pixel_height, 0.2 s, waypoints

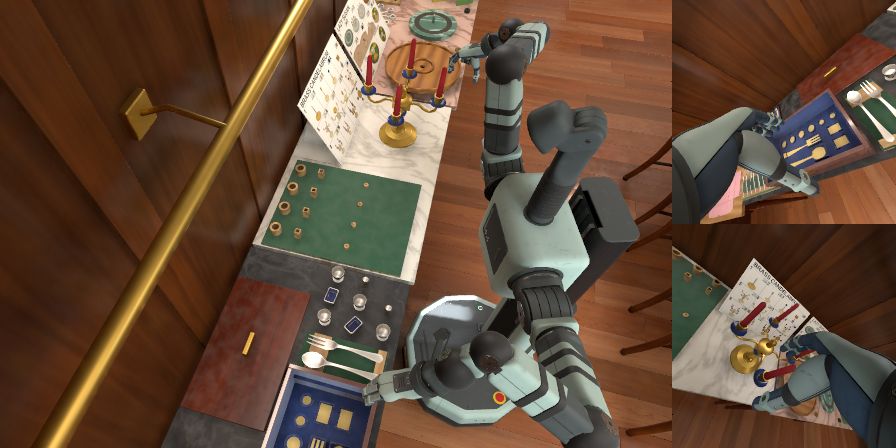R 371 935 1180, -2 100 0, -79 -1 61, 70, tips 13 -2 105, 20 81 106, 5 81 105, -9 34 56. L 93 990 251, 0 100 0, 100 0 3, 81, tips 13 10 103, 18 -89 104, 3 -89 105, -11 -90 102. Base. Camera 1344, -2 83 56, 100 2 0

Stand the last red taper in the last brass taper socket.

done
